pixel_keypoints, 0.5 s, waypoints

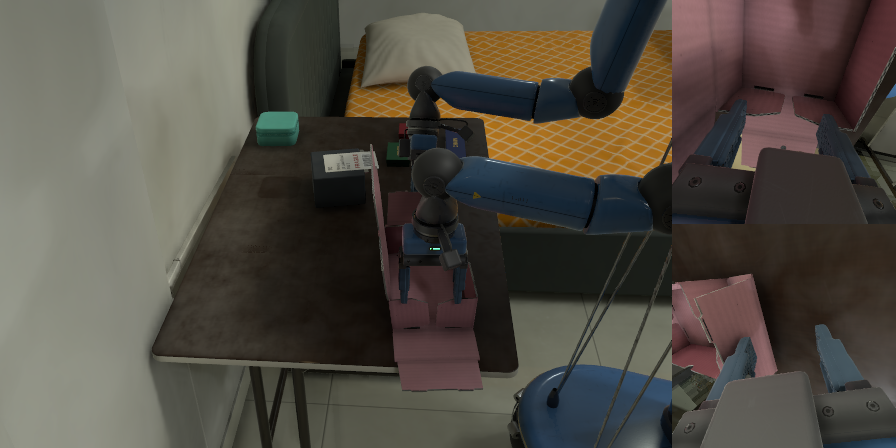R 167 -55 1423, -6 99 8, 4 -8 100, 64. L 154 112 1145, 3 83 56, 100 0 -5, 75. Camera 828, -4 -82 -57

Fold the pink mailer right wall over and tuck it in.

R588371457585465453580463460 L598524507625612506565613507
